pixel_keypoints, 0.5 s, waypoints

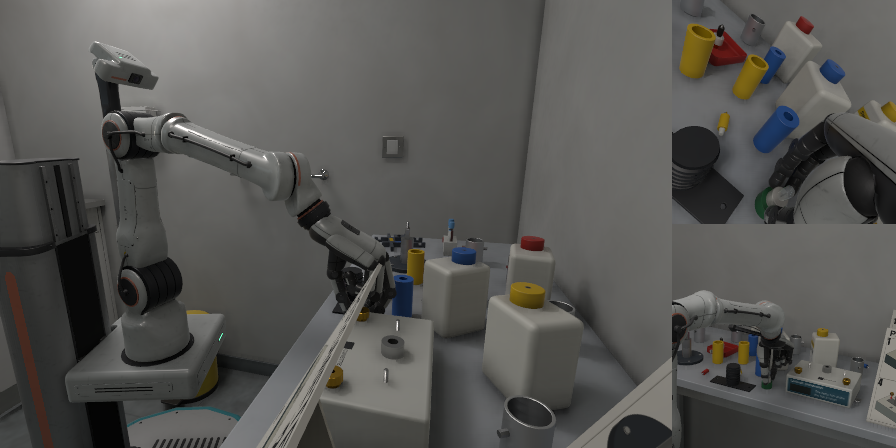R 43 163 706, 0 97 23, 99 3 -12, 20, tips 21 47 177, 34 87 178, 9 90 178, -14 57 94, -30 55 85. Base. Camera 1224, 0 -97 -23

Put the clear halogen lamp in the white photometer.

R521530498516616496526616500t501508497i499496498m500494498r500500494l501501494 B500500500
